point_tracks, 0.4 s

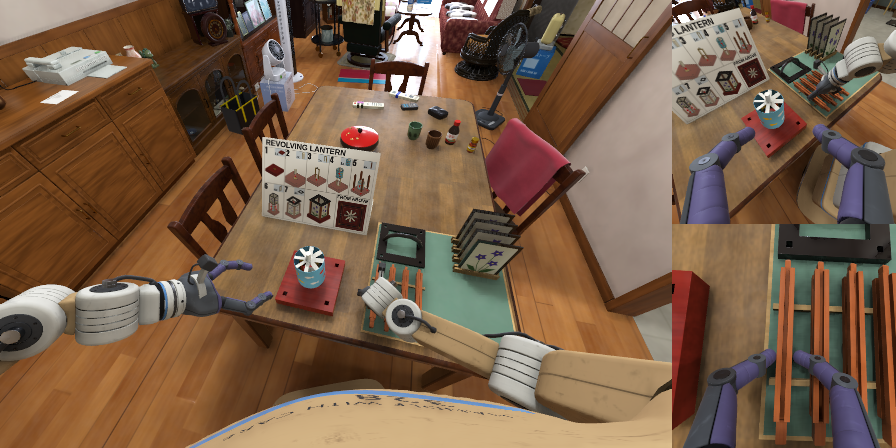R 121 219 786, 9 25 96, 98 17 -14, 19, tips 0 -17 146, 0 18 147. L -169 120 541, 61 0 80, 64 60 -48, 67, tips 0 42 146, 0 -42 147. Base. Head -9 51. Camera 1506, 0 -63 -78
0: (377.4, 295.6, 0.671)
1: (368.4, 293.5, 0.789)
2: (381.1, 296.2, 0.784)
3: (0.000, -0.017, 0.146)
4: (0.000, 0.018, 0.147)
10: (195.0, 292.7, 0.446)
11: (265.0, 295.8, 0.520)
12: (244.7, 266.1, 0.562)
13: (0.000, 0.042, 0.146)
14: (0.000, -0.042, 0.147)
base: (0.000, 0.000, 0.000)
head: (-0.158, 0.891)

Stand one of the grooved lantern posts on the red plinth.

0: (377.5, 296.0, 0.673)
1: (371.6, 294.5, 0.790)
2: (378.1, 295.9, 0.787)
3: (0.000, 0.006, 0.135)
4: (0.000, -0.014, 0.130)
10: (194.9, 292.7, 0.445)
11: (264.9, 295.9, 0.520)
12: (244.6, 266.1, 0.562)
head: (-0.159, 0.892)
